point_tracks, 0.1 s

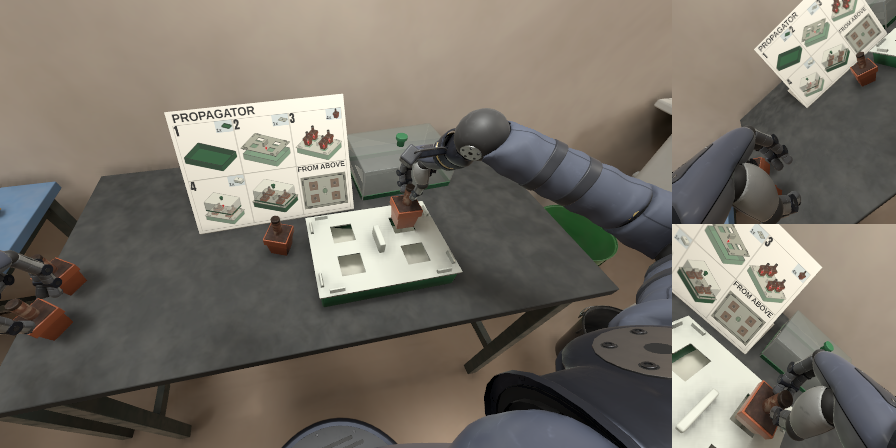R 163 -73 627, 0 66 75, -33 -71 62, 13, tips 15 33 124, 24 61 125, 6 61 125, -10 43 56, -22 41 51. L -407 113 388, 0 65 76, 9 75 -65, 34, tips 15 -22 124, 24 -72 126, 6 -71 125, -10 -41 66, -21 -39 60. Base. Head -20 49. Camera 591, 0 -66 -75
0: (422.1, 142.1, 0.537)
1: (413.1, 194.7, 0.617)
2: (405.8, 185.1, 0.637)
3: (0.015, 0.033, 0.124)
4: (0.024, 0.061, 0.125)
5: (0.006, 0.061, 0.125)
6: (-0.010, 0.043, 0.056)
7: (-0.022, 0.041, 0.051)
10: (-57.6, 256.1, 0.297)
11: (21.7, 326.1, 0.370)
12: (45.7, 288.4, 0.406)
13: (0.015, -0.022, 0.124)
14: (0.024, -0.072, 0.126)
15: (0.006, -0.071, 0.125)
16: (-0.010, -0.041, 0.066)
17: (-0.021, -0.039, 0.060)
base: (0.000, 0.000, 0.000)
head: (-0.344, 0.854)

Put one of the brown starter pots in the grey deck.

0: (421.9, 143.4, 0.537)
1: (411.4, 193.6, 0.622)
2: (407.0, 187.6, 0.635)
3: (0.016, 0.049, 0.119)
4: (0.023, 0.053, 0.122)
5: (0.006, 0.053, 0.122)
6: (-0.010, 0.044, 0.055)
7: (-0.021, 0.041, 0.051)
10: (-57.6, 256.0, 0.297)
11: (21.8, 326.1, 0.371)
12: (45.8, 288.3, 0.406)
14: (0.024, -0.071, 0.126)
